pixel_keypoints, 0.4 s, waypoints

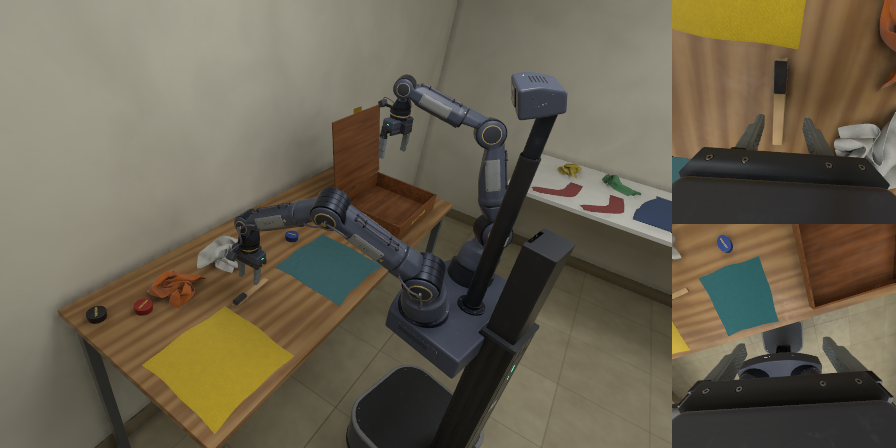R 201 -259 1437, -10 83 55, 73 -31 61, 110. L -295 179 1377, -11 83 55, -84 -37 39, 55. Base. Camera 1006, 11 -83 -55

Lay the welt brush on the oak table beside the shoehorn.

R562341500543395500567384500 L415553517408588513421599518
